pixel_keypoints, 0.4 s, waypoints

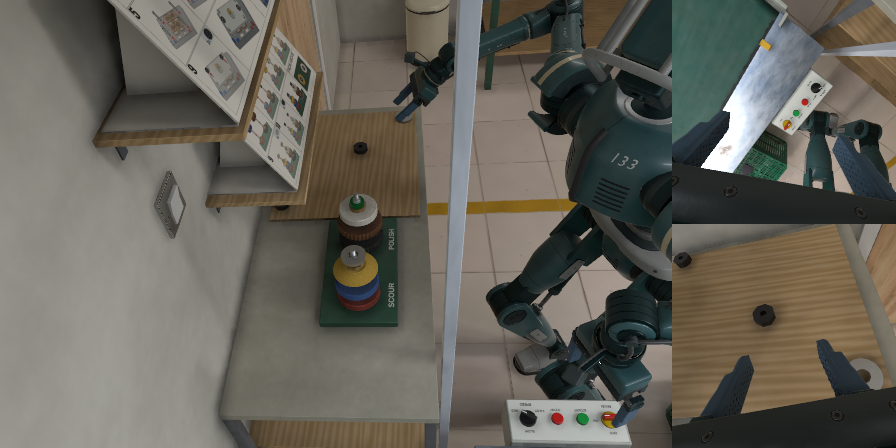R 182 -331 1605, -61 54 58, -2 -74 67, 68. L 423 264 908, 12 67 74, -31 -68 66, 110. Base. Camera 1906, -12 -67 -74

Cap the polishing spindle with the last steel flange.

R593281567565332569566306566 L775685500 B500500500
